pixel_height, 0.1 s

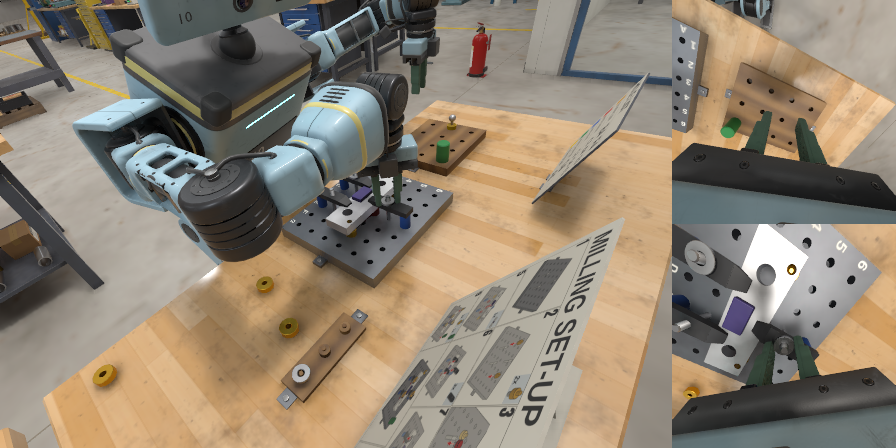R 43 421 548, 1 100 0, 100 -1 6, 28. L 170 340 906, -1 100 1, 49 0 87, 34. Base. Camera 508, -10 65 75, 99 15 0

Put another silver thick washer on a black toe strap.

R387197086500500500512 L418085168 B500500500
